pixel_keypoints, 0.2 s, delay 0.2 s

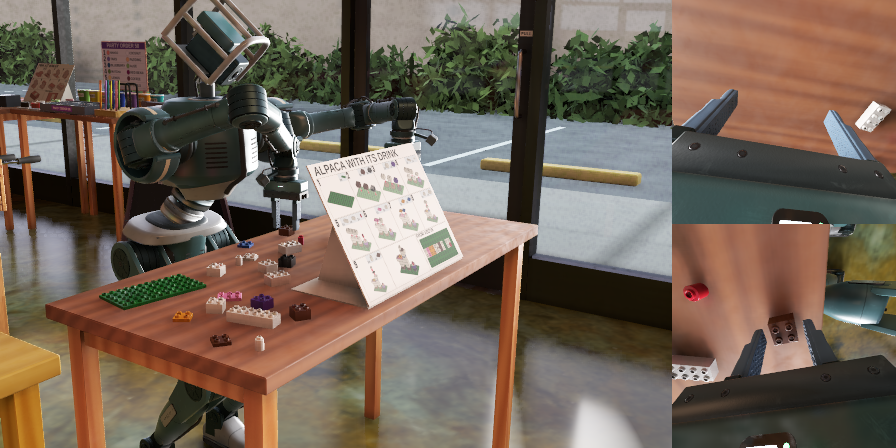R -132 1 1951, 0 97 24, -89 -11 44, 48. L 180 -107 2028, -1 97 24, -64 18 -74, 110. Base. Camera 503, 1 -97 -24

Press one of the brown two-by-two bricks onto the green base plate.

R449438501 B500500500
